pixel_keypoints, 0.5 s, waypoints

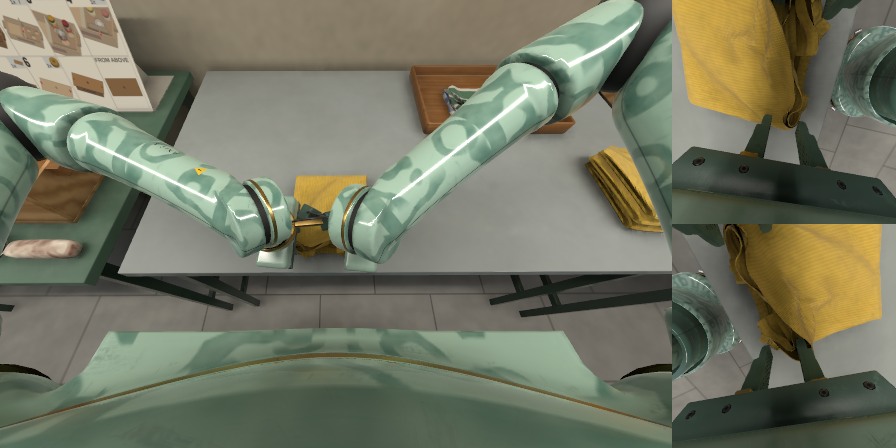R 44 35 452, 4 18 98, 9 -98 17, 34. L -87 33 453, 3 20 98, -9 98 -20, 34. Base. Head 0 63. Camera 1270, 0 -45 -89

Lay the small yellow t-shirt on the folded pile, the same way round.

R530433427522505417523471441 L436429428451503418455469440 B500500500
